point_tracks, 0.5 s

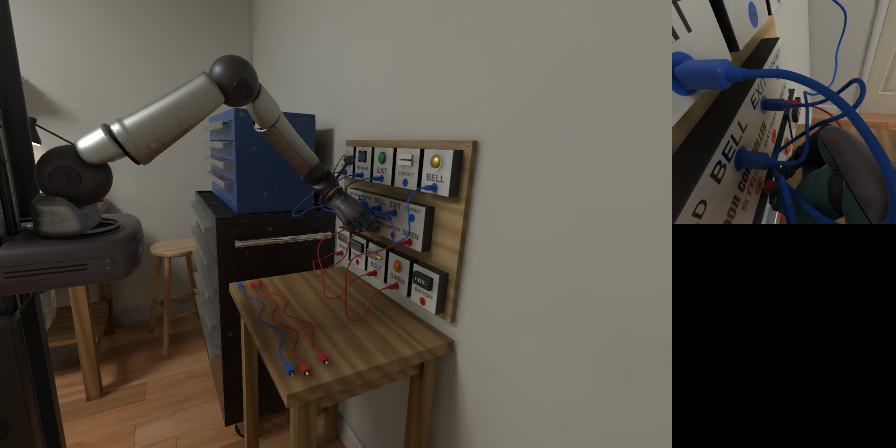R 102 11 982, 55 66 51, 38 34 -86, 1, tips 14 35 124, 16 57 126, 7 45 63, -10 43 56, -22 42 51. Base. Camera 456, 4 -97 -23
0: (347.9, 198.4, 0.920)
1: (368.0, 225.6, 0.991)
2: (371.3, 228.1, 0.973)
3: (0.014, 0.035, 0.124)
4: (0.016, 0.057, 0.126)
5: (0.007, 0.045, 0.063)
6: (-0.010, 0.043, 0.056)
7: (-0.022, 0.042, 0.051)
base: (0.000, 0.000, 0.000)

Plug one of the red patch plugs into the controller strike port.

0: (349.7, 198.4, 0.928)
1: (369.5, 225.4, 0.998)
2: (372.7, 227.8, 0.981)
3: (0.018, 0.061, 0.114)
4: (0.021, 0.031, 0.114)
5: (0.006, 0.045, 0.063)
6: (-0.010, 0.044, 0.056)
7: (-0.021, 0.042, 0.051)
